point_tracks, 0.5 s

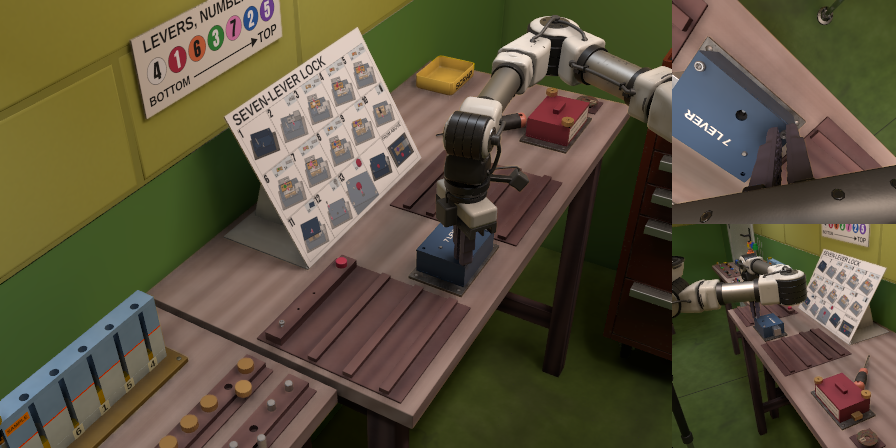R 209 50 1321, 5 81 58, 39 52 -76, 7. Base. Camera 882, -4 -81 -59
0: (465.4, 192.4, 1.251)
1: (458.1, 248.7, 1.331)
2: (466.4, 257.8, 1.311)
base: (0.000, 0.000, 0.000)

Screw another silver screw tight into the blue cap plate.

0: (464.8, 192.9, 1.252)
1: (465.3, 250.7, 1.327)
2: (458.0, 256.5, 1.316)
